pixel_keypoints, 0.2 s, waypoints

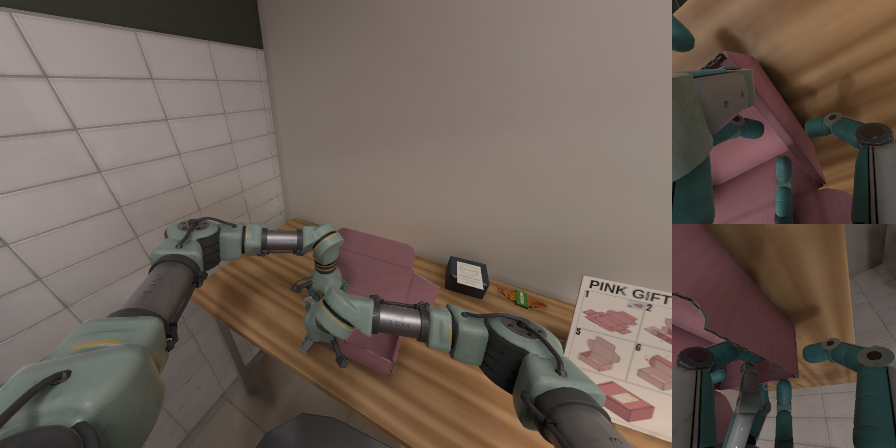R -56 280 610, -26 50 83, -96 -18 -20, 46, tips 0 -31 133, 27 15 132, -27 16 134. L -28 244 687, 0 85 52, -87 -26 42, 48, tips 0 33 135, 28 -16 132, -26 -15 132. Base. Camera 1427, 0 -85 -53

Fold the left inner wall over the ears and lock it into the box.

R488643505489655502469652505t500500499i501500501m502500499 L489561474480600480501614474t500499499i500500500m498499500
